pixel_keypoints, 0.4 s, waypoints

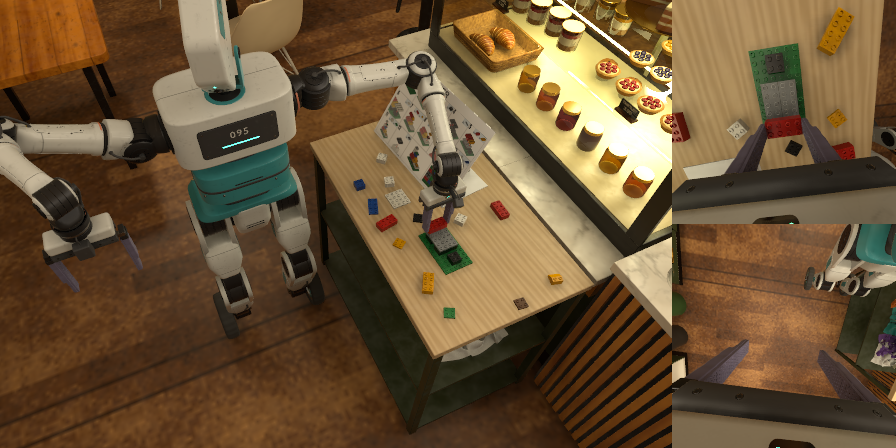R -511 111 1176, 2 60 80, 91 -33 23, 128. L 307 -3 1620, 2 60 80, -90 36 -25, 63. Base. Camera 2146, -2 -60 -80

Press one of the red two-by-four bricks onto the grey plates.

R250527499 L604461501588504502609492500 B501500500
